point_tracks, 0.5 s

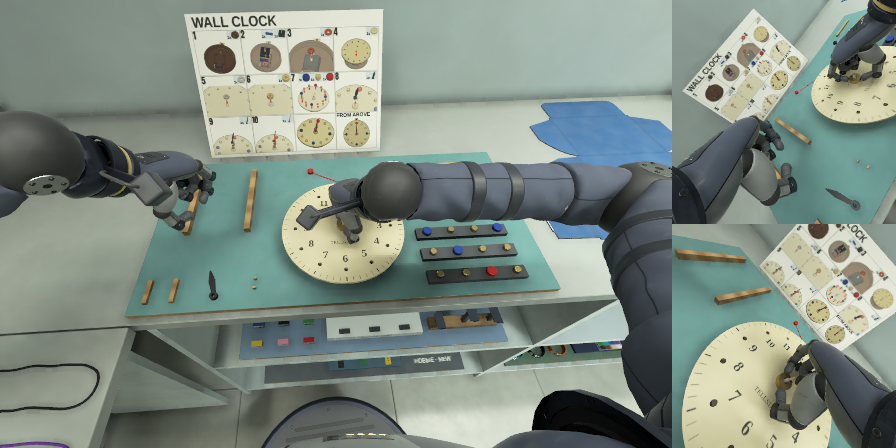R 15 5 581, 0 60 80, -36 -74 56, 14, tips 18 26 107, 17 66 108, 7 45 62, -10 42 56, -22 42 51. L -220 -20 485, 0 60 80, -36 75 -56, 11, tips 17 -29 107, 18 -65 108, 7 -44 74, -10 -41 66, -21 -39 60. Camera 517, 0 -60 -80
0: (344.4, 180.5, 0.485)
1: (346.6, 232.3, 0.571)
2: (339.7, 218.8, 0.591)
3: (0.018, 0.026, 0.107)
4: (0.017, 0.066, 0.108)
5: (0.007, 0.045, 0.062)
6: (-0.010, 0.042, 0.056)
7: (-0.022, 0.042, 0.051)
10: (162.1, 150.9, 0.389)
11: (190.4, 217.6, 0.476)
12: (202.3, 203.5, 0.493)
13: (0.017, -0.029, 0.107)
14: (0.018, -0.065, 0.108)
15: (0.007, -0.044, 0.074)
16: (-0.010, -0.041, 0.066)
17: (-0.021, -0.039, 0.060)

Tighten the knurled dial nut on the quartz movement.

0: (344.0, 180.4, 0.485)
1: (351.6, 227.1, 0.579)
2: (334.2, 223.0, 0.585)
3: (0.017, 0.026, 0.106)
4: (0.017, 0.067, 0.108)
5: (0.007, 0.044, 0.071)
6: (-0.010, 0.041, 0.062)
7: (-0.021, 0.039, 0.058)
10: (162.5, 150.9, 0.389)
11: (190.7, 217.6, 0.476)
12: (202.6, 203.5, 0.493)
13: (0.018, -0.029, 0.107)
16: (-0.010, -0.040, 0.066)
